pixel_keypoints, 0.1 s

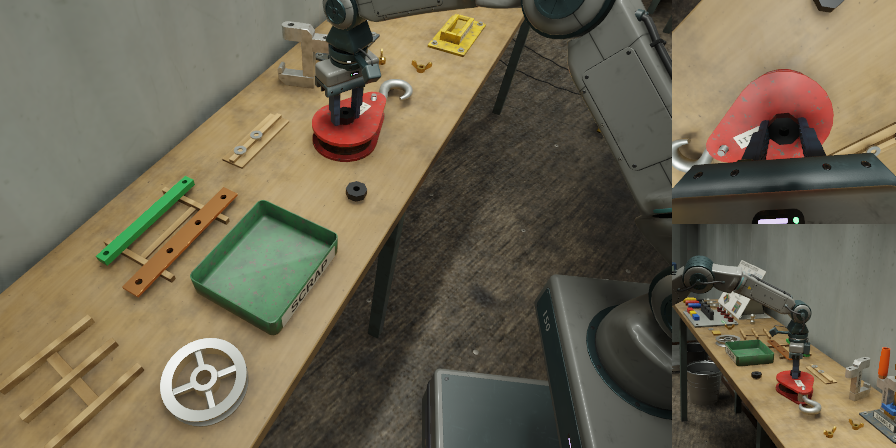R 19 -218 924, -2 63 78, -86 39 -34, 36. Camera 639, 1 -64 -77

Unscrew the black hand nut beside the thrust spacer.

R511256501512332497507340506
